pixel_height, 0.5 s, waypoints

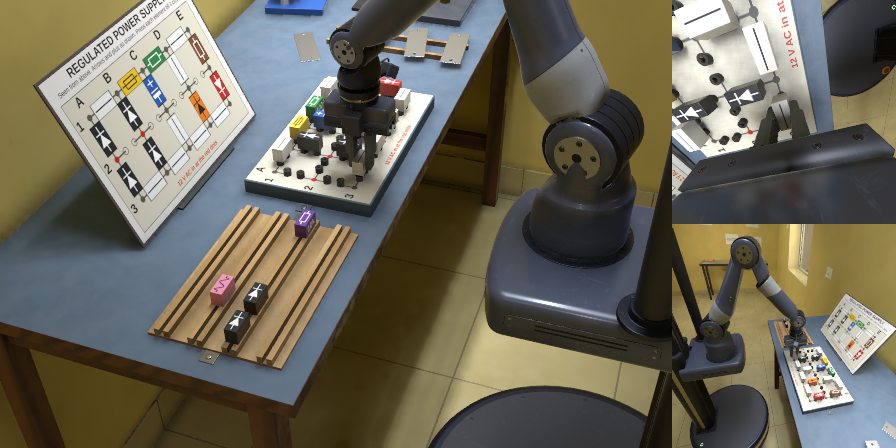R 8 867 1258, 1 100 0, 93 0 -37, 19. Base. Camera 909, -3 62 78, 100 4 0

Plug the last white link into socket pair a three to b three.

R361163034501500501491 B500500500
